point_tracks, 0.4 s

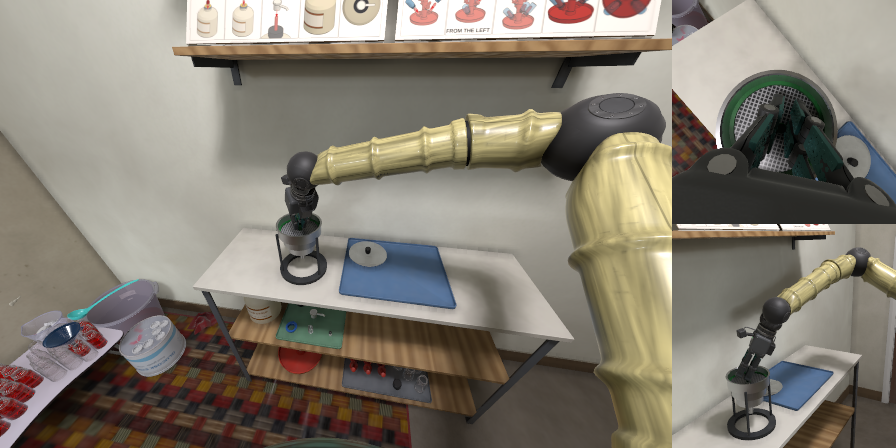R -121 -13 719, -22 48 85, 90 -23 36, 12. Camera 596, 0 -83 -56
0: (300.5, 197.3, 0.617)
1: (292.3, 220.0, 0.713)
2: (302.1, 217.7, 0.725)

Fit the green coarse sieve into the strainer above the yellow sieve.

0: (300.6, 198.7, 0.619)
1: (290.1, 221.7, 0.712)
2: (304.4, 218.4, 0.729)
